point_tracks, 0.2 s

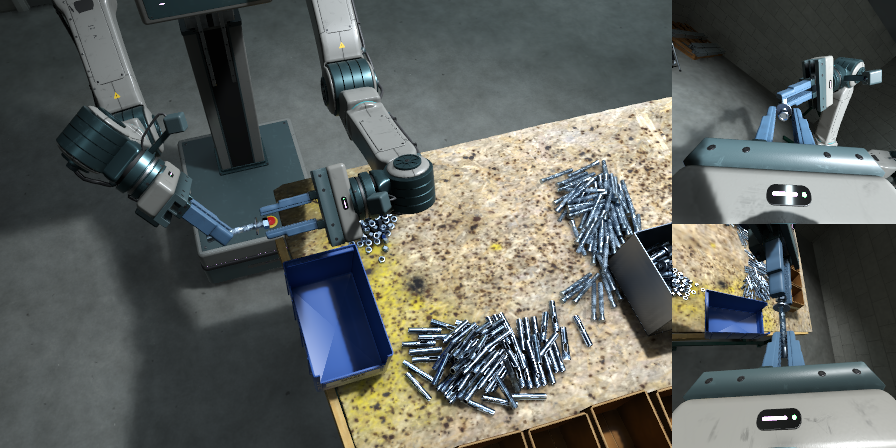R -161 13 822, 73 59 35, 17 34 -93, 8. L -92 -3 827, -96 26 -8, -25 -96 -10, 23. Camera 1999, 0 -50 -87
0: (150.4, 180.7, 0.780)
1: (221.6, 229.1, 0.835)
2: (221.4, 236.0, 0.809)
10: (350.9, 199.1, 0.836)
11: (266.3, 206.2, 0.825)
12: (274.3, 235.3, 0.829)

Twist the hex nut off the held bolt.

0: (150.2, 180.6, 0.780)
1: (221.5, 229.9, 0.831)
2: (221.3, 234.8, 0.812)
10: (350.7, 198.9, 0.836)
11: (266.2, 206.4, 0.827)
12: (274.2, 235.5, 0.827)
